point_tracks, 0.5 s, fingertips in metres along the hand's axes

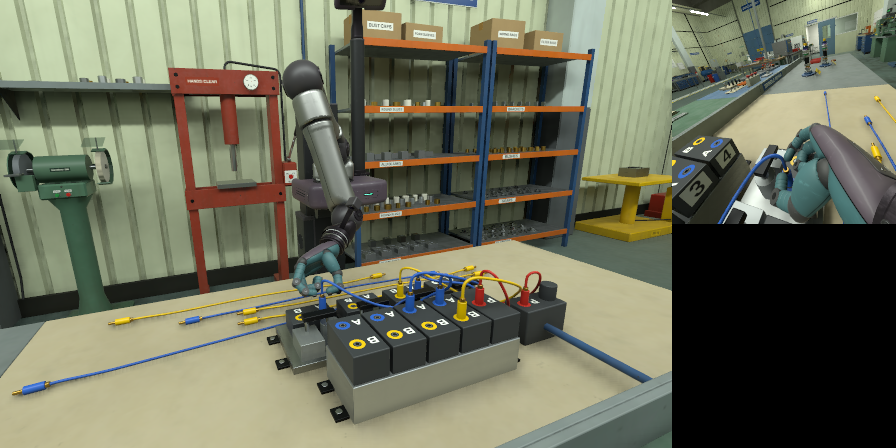R -26 144 681, 24 80 -56, -93 1 -37, 8, tips 18 30 106, 18 64 108, 6 43 73, -10 40 63, -21 40 59. Base. Camera 1212, -3 -97 -25
0: (309.6, 245.6, 0.748)
1: (328.4, 296.5, 0.686)
2: (314.8, 297.8, 0.675)
3 thumb: (0.018, 0.030, 0.106)
4 index: (0.018, 0.064, 0.108)
5 middle: (0.006, 0.043, 0.073)
6 ring: (-0.010, 0.040, 0.063)
7 little: (-0.021, 0.040, 0.059)
base: (0.000, 0.000, 0.000)

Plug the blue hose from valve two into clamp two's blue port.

0: (309.6, 246.5, 0.749)
1: (326.6, 297.5, 0.686)
2: (316.8, 298.5, 0.678)
3 thumb: (0.018, 0.035, 0.106)
4 index: (0.018, 0.057, 0.108)
5 middle: (0.006, 0.043, 0.074)
6 ring: (-0.010, 0.040, 0.066)
